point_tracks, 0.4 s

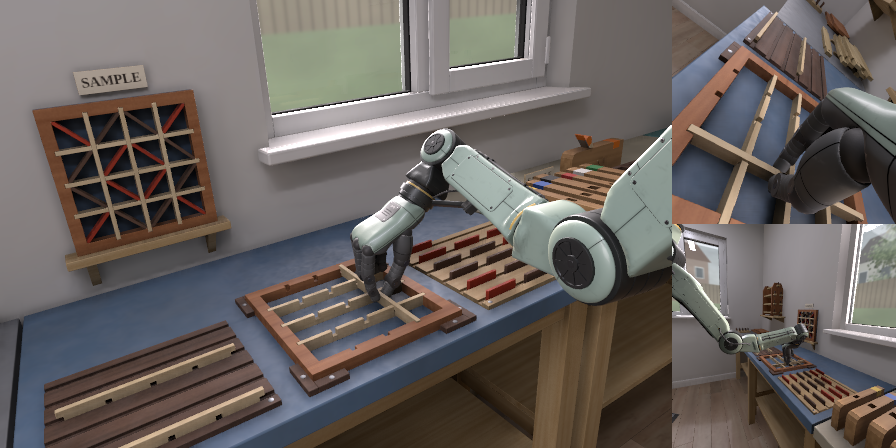R 79 118 845, -2 93 37, -93 13 -36, 0, tips 19 46 148, 22 67 150, 8 54 76, -14 52 67. Base. Camera 449, -9 -93 -37
0: (383.3, 226.9, 0.800)
1: (384.8, 288.8, 0.849)
2: (374.6, 290.8, 0.842)
3: (0.019, 0.046, 0.148)
4: (0.022, 0.067, 0.150)
5: (0.008, 0.054, 0.076)
6: (-0.014, 0.052, 0.067)
base: (0.000, 0.000, 0.000)

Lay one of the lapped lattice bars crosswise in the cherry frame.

0: (383.0, 228.2, 0.803)
1: (384.8, 290.3, 0.850)
2: (374.6, 292.3, 0.843)
3: (0.021, 0.057, 0.145)
4: (0.024, 0.056, 0.146)
5: (0.008, 0.053, 0.077)
